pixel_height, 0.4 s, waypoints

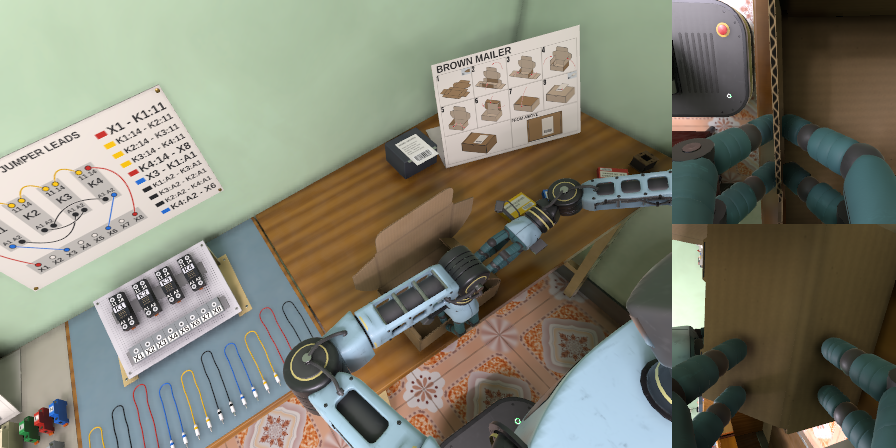R 202 804 456, -80 44 -41, 29 88 38, 48, tips 19 -32 131, 19 32 131, -19 32 131, -19 -36 131. L 112 838 344, -1 100 1, -52 -2 86, 0, tips 19 3 130, 19 -9 130, -19 -8 130, -19 5 130. Base. Camera 888, -14 79 60, 98 18 0

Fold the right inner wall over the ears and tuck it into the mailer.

R478268062532512450485t500508500i500492500m500495500r500504500 L451318045500500500501t500480488i500528483m500529482r500474482 B500500500
